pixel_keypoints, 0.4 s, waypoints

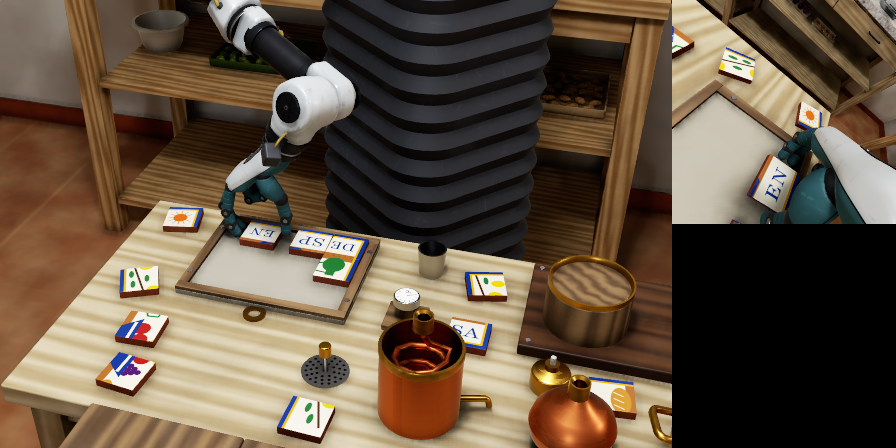R -114 4 1415, 17 85 50, -94 -1 34, 63, tips 15 8 125, 24 85 125, 7 86 125, -10 41 62, -22 40 56. Base. Camera 1579, 0 -83 -56

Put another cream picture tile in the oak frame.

R425403495465507496418505495t500500500i500500500m500499500r500499503l501500503 B500500500
